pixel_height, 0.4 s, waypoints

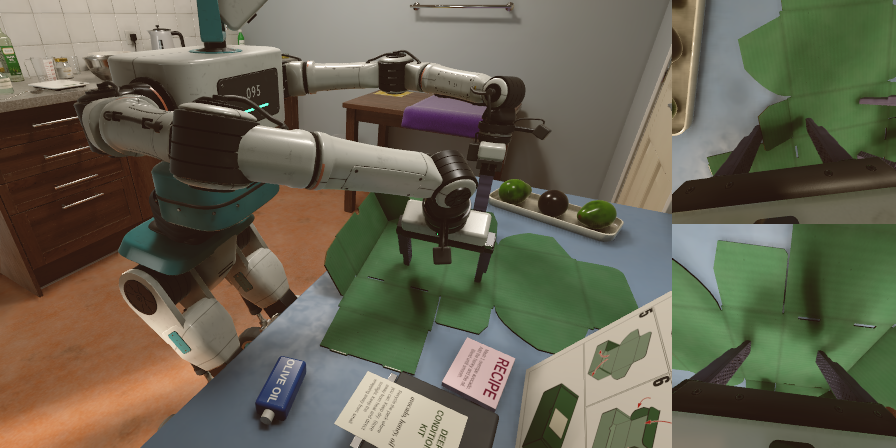R 205 419 609, 20 86 46, -92 0 40, 121. L 316 392 758, -4 99 -11, -37 -12 -92, 80. Base. Camera 438, 0 48 88, 100 -1 0

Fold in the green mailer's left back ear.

R439270004499500501501 L480210075479500508499 B500500500
